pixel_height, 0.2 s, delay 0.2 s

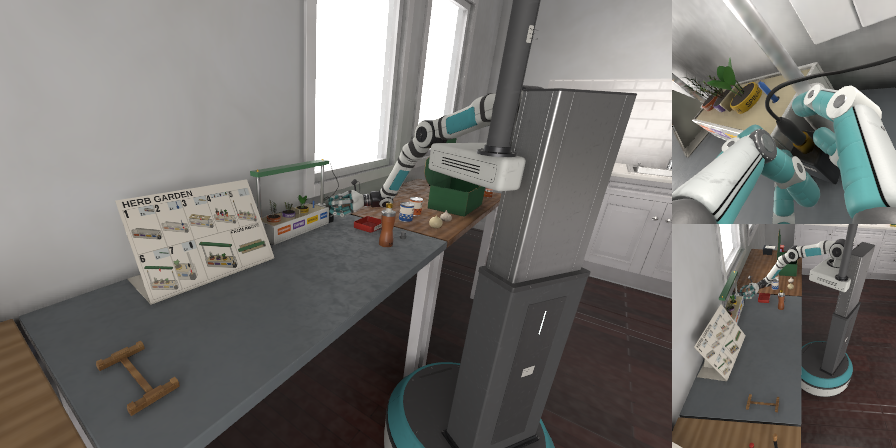R -3 456 1504, -99 12 -5, 12 99 1, 51, tips 0 28 100, 24 -8 147, 21 29 147, -22 30 147, -24 -8 147. Base. Camera 547, 1 35 94, 100 -4 0

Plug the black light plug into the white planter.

R337202094t500500499i500500500m500500500r500500500l500500500 B500500500
